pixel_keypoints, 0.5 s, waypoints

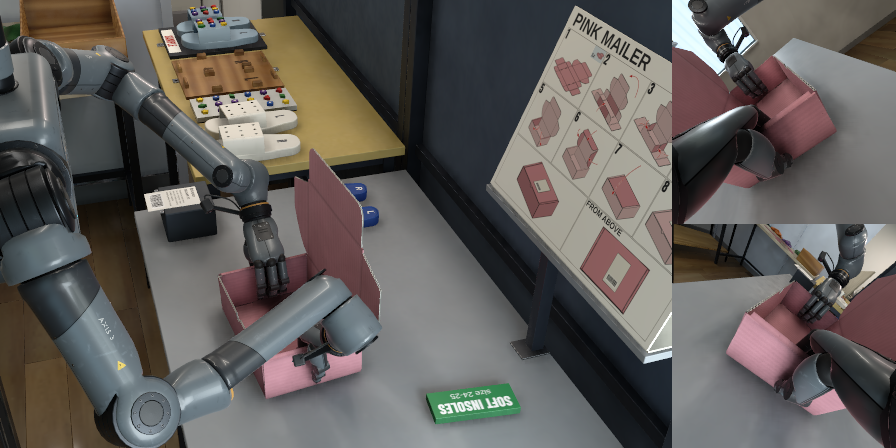R -38 258 1468, -3 80 60, -41 -55 73, 3, tips 17 38 123, 24 58 124, 6 58 122, -14 59 119. L -148 127 1672, 1 87 50, -40 -45 80, 4, tips 17 -42 122, 25 -62 124, 6 -63 123, -14 -64 120. Base. Camera 1053, 1 -84 -55

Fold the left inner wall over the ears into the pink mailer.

R458653495477723501473713499t502509497i500495498m500496498r500501501 L406524491423588497426595500t503493497i500505499m500504498r500502500 B500500500
